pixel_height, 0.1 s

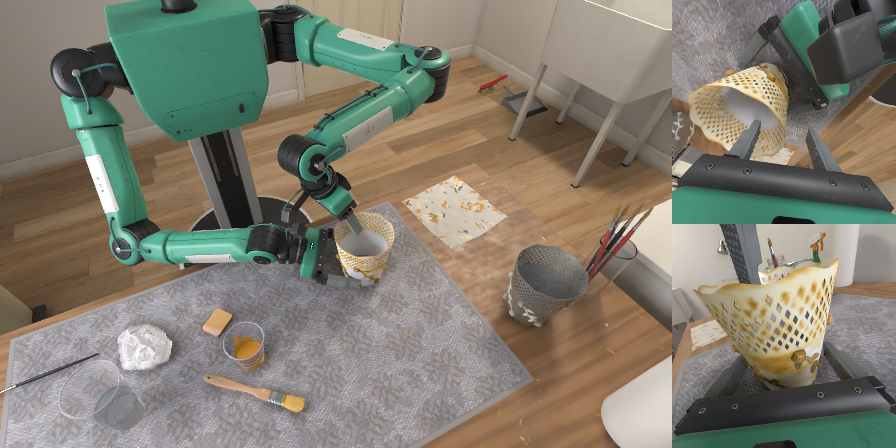R 28 704 518, 97 22 -7, -8 1 -100, 110. L 7 614 562, 37 92 12, -59 13 80, 66. Camera 742, -2 74 67, 100 3 0

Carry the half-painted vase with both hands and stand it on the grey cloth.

R342258045 L341210157495503499500
